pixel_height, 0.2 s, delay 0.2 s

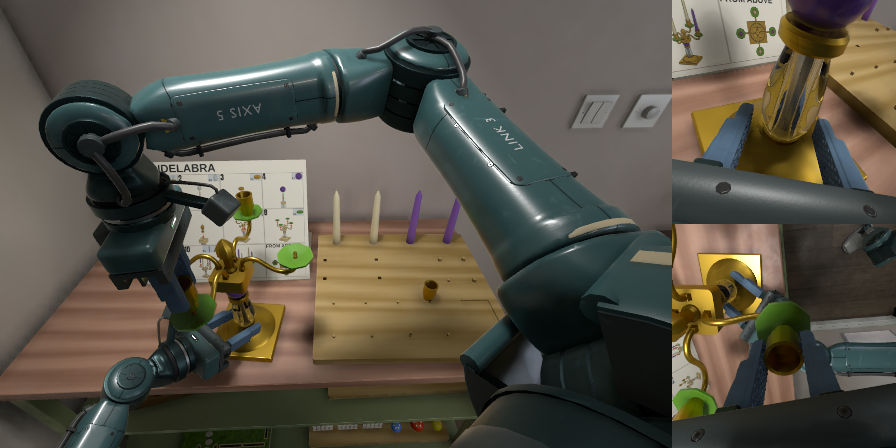R -194 292 246, -1 100 3, 17 3 -98, 30. L -187 523 361, 57 33 75, 79 0 -61, 54. Base. Head -35 37. Camera 567, 0 61 80, 100 0 0

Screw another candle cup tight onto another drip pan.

R183294264499500500470 L243322038498500501499 B500500500
